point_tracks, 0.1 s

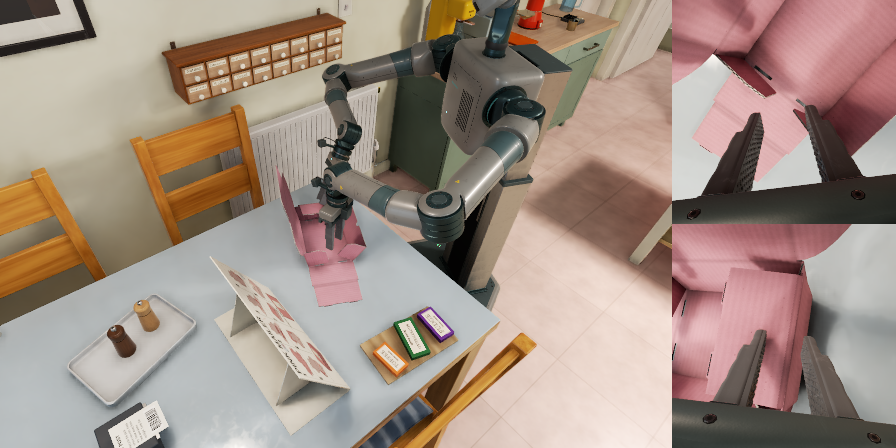R -51 -92 1522, -38 87 31, -22 -42 88, 38. L -6 54 1347, -5 73 68, 52 -56 64, 45. Base. Camera 1100, 2 -71 -70
0: (333.5, 168.2, 1.484)
1: (322.6, 200.9, 1.496)
2: (319.5, 195.2, 1.548)
10: (335.2, 211.9, 1.266)
11: (338.4, 233.9, 1.369)
12: (327.9, 245.7, 1.326)
base: (0.000, 0.000, 0.000)

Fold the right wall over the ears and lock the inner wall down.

0: (333.4, 168.7, 1.486)
1: (322.6, 201.4, 1.499)
2: (319.6, 195.5, 1.550)
10: (336.7, 212.0, 1.266)
11: (340.9, 234.7, 1.367)
12: (327.0, 244.8, 1.329)
